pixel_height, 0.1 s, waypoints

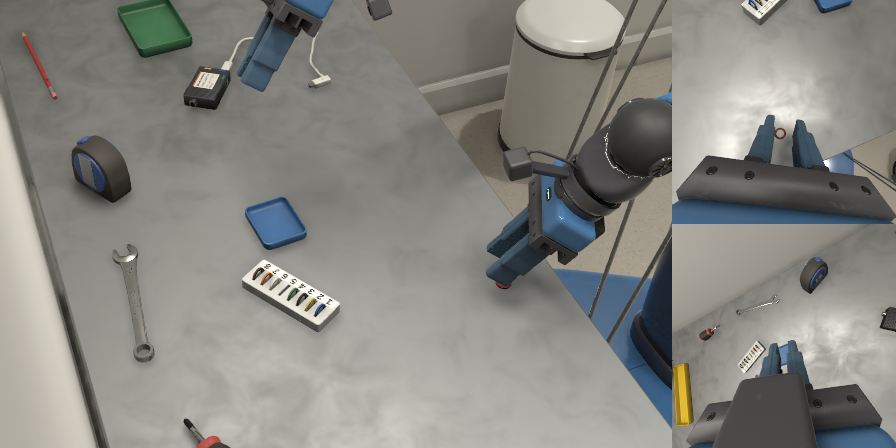R -85 679 923, -48 79 -38, -26 28 92, 13. L 192 819 771, -52 85 7, 13 0 99, 27. Camera 854, 1 70 71, 100 -1 0

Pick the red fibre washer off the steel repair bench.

R254074175501499501500 L500265027500500500499
